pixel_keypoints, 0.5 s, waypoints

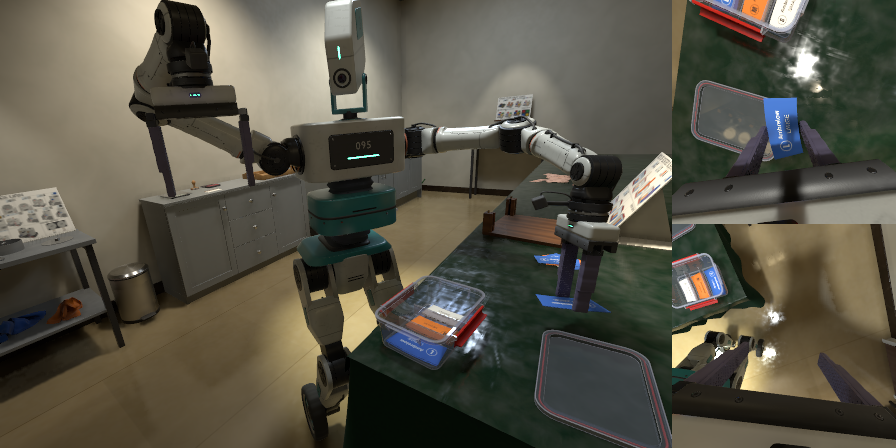R -229 -74 581, 7 95 30, -93 18 -33, 128. L 487 153 648, -2 98 21, 20 -20 96, 59. Base. Camera 464, -8 -95 -30

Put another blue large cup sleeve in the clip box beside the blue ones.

R363338500 L676530449666612427666628444 B500500500
